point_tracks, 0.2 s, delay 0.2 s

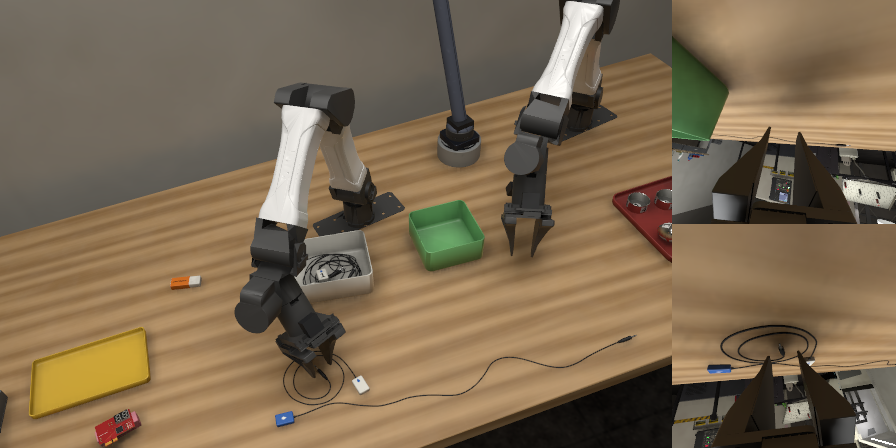R -30 246 1029, 48 85 22, 75 -53 40, 34. L 354 50 1129, -4 100 9, 98 6 -21, 34. Camera 1738, -11 -70 -71
0: (283.4, 307.9, 1.003)
1: (306.0, 374.4, 1.018)
2: (329.6, 355.1, 1.039)
10: (525.6, 186.4, 1.118)
11: (535.8, 250.5, 1.123)
12: (506.4, 248.5, 1.134)

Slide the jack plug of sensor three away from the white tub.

0: (284.0, 310.7, 1.007)
1: (308.3, 375.4, 1.023)
2: (328.0, 359.4, 1.042)
